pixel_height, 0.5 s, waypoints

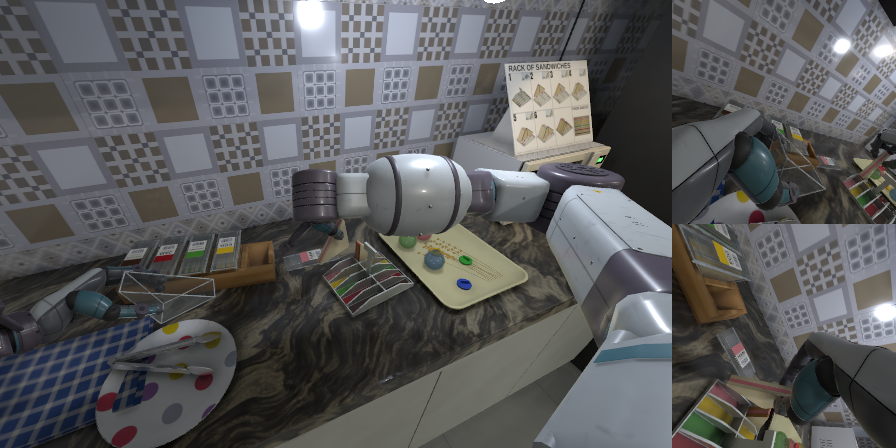R -4 410 564, 46 82 33, -50 -7 86, 6, tips 22 38 153, 24 74 155, 9 55 79. L -375 439 376, 80 50 34, 37 4 -93, 51, tips 22 -21 153, 30 -93 155, 6 -93 155. Base. Head -34 35. Camera 596, 0 57 82, 100 0 0

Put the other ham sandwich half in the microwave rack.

R336229181505499491494t501507498i501494498m500500500 L153294158500500500486t504461489i500526494m500514497 B500500500
